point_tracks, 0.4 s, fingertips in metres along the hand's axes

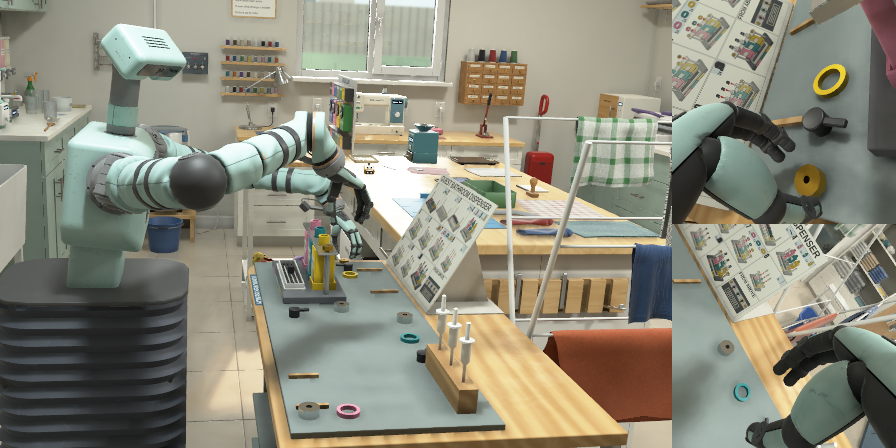R 22 -11 1544, -4 97 24, 86 -9 49, 45, tips 13 10 104, 20 68 105, 5 68 105. L 24 79 2141, -4 97 24, -81 -18 56, 43, tips 13 -11 104, 20 -67 105, 6 -67 105. Base. Camera 631, 5 -97 -24
0: (348.8, 157.8, 1.515)
1: (331.9, 219.0, 1.528)
2: (359.8, 216.3, 1.560)
3 thumb: (0.013, 0.010, 0.104)
4 index: (0.020, 0.068, 0.105)
5 middle: (0.005, 0.068, 0.105)
10: (345.7, 209.1, 2.112)
11: (334.4, 249.3, 2.159)
12: (353.0, 253.8, 2.123)
13 thumb: (0.013, -0.011, 0.104)
14 index: (0.020, -0.067, 0.105)
15 middle: (0.006, -0.067, 0.105)
base: (0.000, 0.000, 0.000)

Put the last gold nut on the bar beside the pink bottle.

10: (344.8, 216.0, 2.117)
11: (335.7, 256.5, 2.160)
12: (349.8, 260.0, 2.133)
13 thumb: (0.013, -0.018, 0.105)
14 index: (0.020, -0.058, 0.105)
15 middle: (0.006, -0.059, 0.105)
